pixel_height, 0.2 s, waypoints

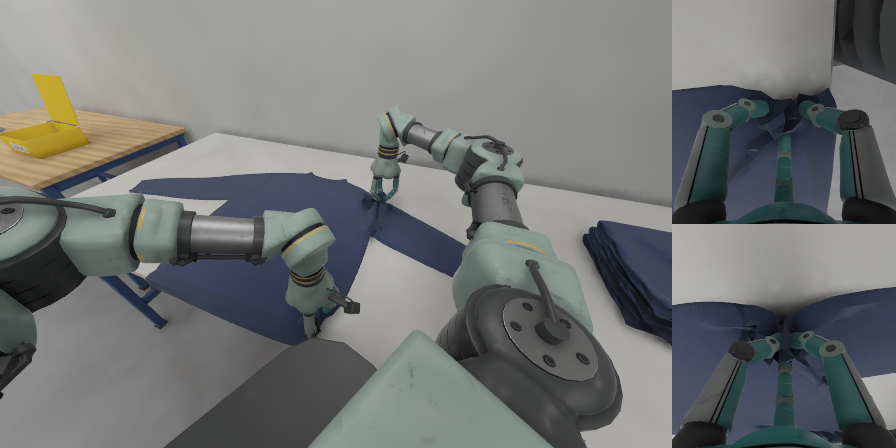R 157 441 646, 0 100 0, 14 0 -99, 4, tips 0 -6 147, 9 8 146, -10 8 146. L -49 474 237, 0 100 0, -1 0 -100, 41, tips 0 28 147, 25 -14 147, -26 -15 147. Base. Head -41 41. Camera 490, 0 66 75, 100 0 0

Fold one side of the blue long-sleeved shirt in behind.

R380195049500499500520t500524484i472481477m527483479 L313314014499499500487t500492500i494504500m506502500 B500499501
